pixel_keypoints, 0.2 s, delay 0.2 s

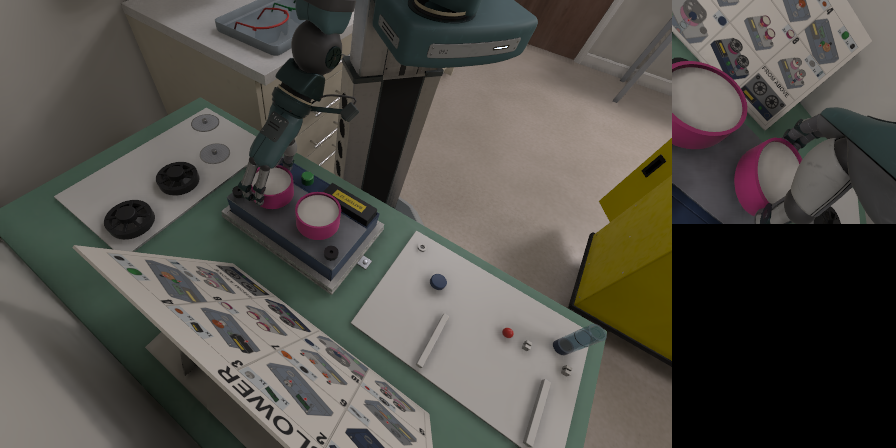R -117 -78 597, -16 52 84, -59 63 -50, 73, tips 9 3 124, 24 91 126, 7 92 125. Base. Camera 563, 6 -58 -81

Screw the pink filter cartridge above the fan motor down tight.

R426355511452422489417450513t512517501i499494500m498491499 B500500500
